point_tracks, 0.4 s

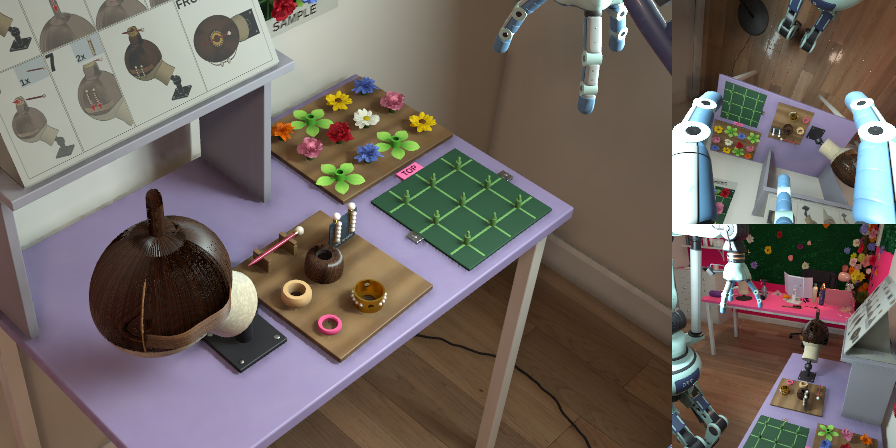R 274 -192 1239, -5 74 68, -82 36 -45, 142, tips 0 -82 147, 71 41 147, -71 41 147. Base. Camera 1158, 5 -73 -68
0: (588.8, -31.7, 1.158)
1: (615.3, 40.6, 1.276)
2: (516.3, 80.4, 1.203)
3: (0.000, -0.082, 0.147)
4: (0.071, 0.041, 0.147)
5: (-0.071, 0.041, 0.147)
base: (0.000, 0.000, 0.000)

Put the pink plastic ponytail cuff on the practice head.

0: (588.1, -31.2, 1.157)
1: (614.9, 40.9, 1.275)
2: (515.7, 80.9, 1.202)
base: (0.005, 0.059, 0.000)
